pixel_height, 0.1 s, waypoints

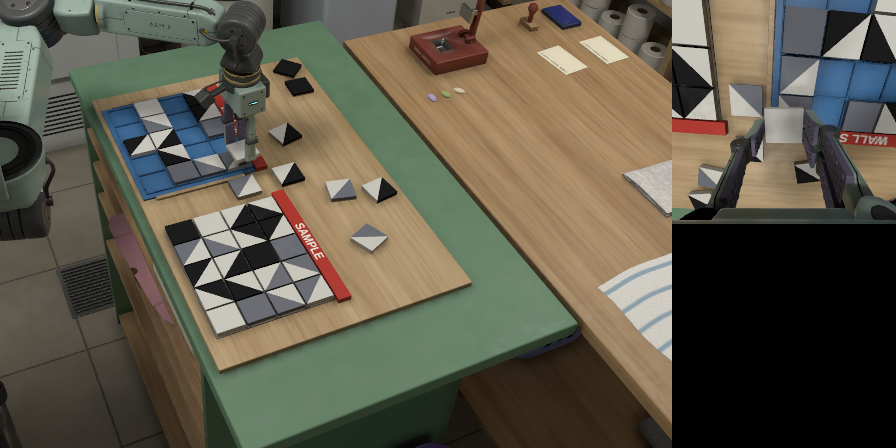R -96 1008 1213, 1 100 0, -51 0 86, 47. Base. Camera 1081, 5 70 71, 100 -8 0

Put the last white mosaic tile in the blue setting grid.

R168160064500502501495 B501501500
